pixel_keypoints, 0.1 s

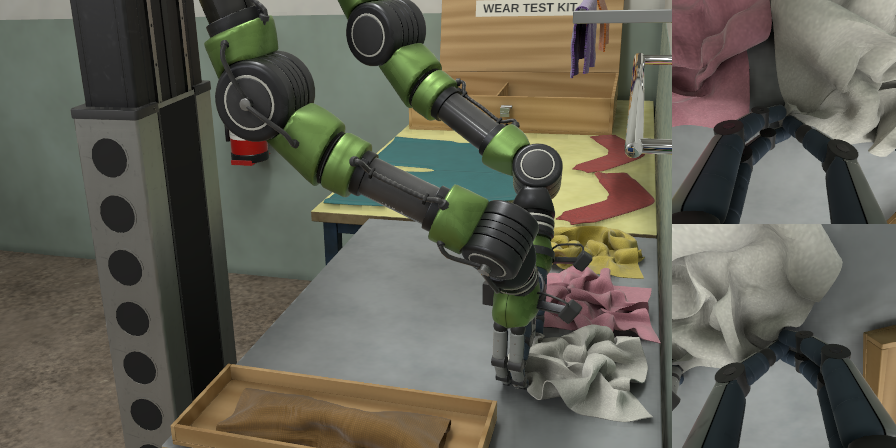R 246 207 1131, 5 94 33, -50 32 -81, 0, tips 0 -4 145, 12 3 146, -12 2 147. L 295 159 1258, 6 94 34, -29 34 -90, 0, tips 0 7 145, 12 -6 147, -12 2 145. Base. Camera 1405, -5 -94 -34

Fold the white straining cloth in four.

R678607500678721500674731500t500522487i500483491m500481490 L693547501691660501692651501t500479489i500518491m500514492 B500500500
